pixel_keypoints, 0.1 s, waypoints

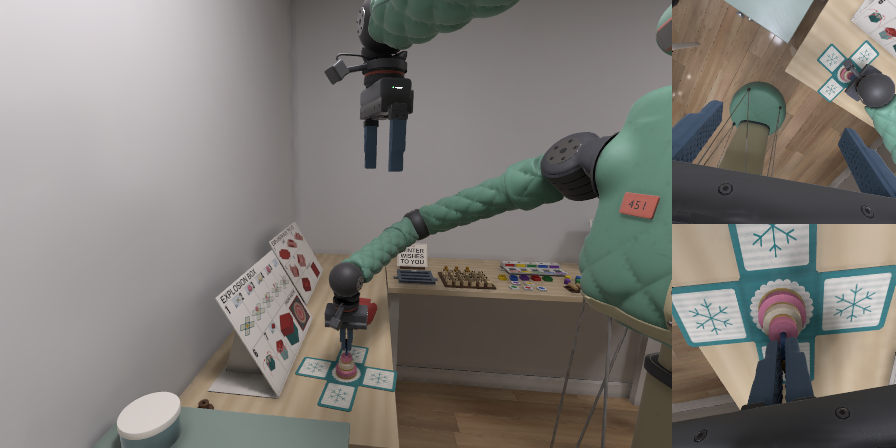R 29 336 920, 2 93 36, -99 -2 11, 5. L 76 -102 548, 0 98 20, -21 -20 96, 110. Base. Camera 1457, 0 -98 -20

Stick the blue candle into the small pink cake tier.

R509625501513680501507679500 L547292499532406499560409499 B500500500
